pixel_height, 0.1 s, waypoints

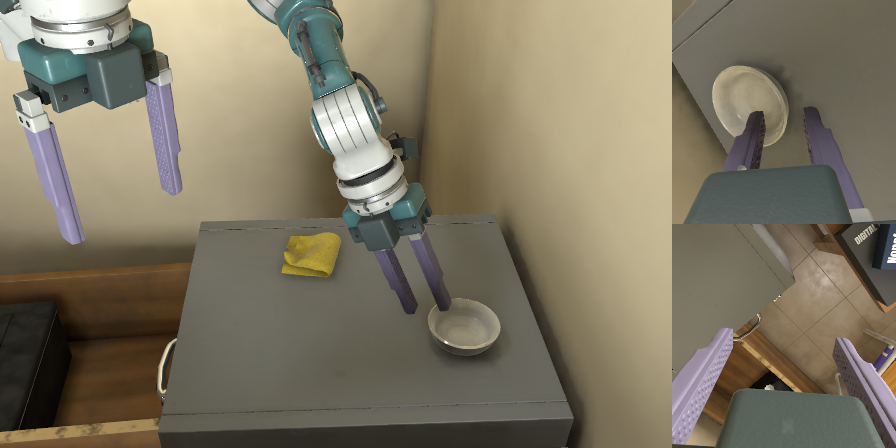R -171 306 452, 0 100 0, -68 0 -73, 80. L 98 524 572, 39 91 -15, -85 42 33, 30. Camera 570, 0 59 81, 100 0 0

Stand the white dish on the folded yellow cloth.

R122200263 L430312030500500500500
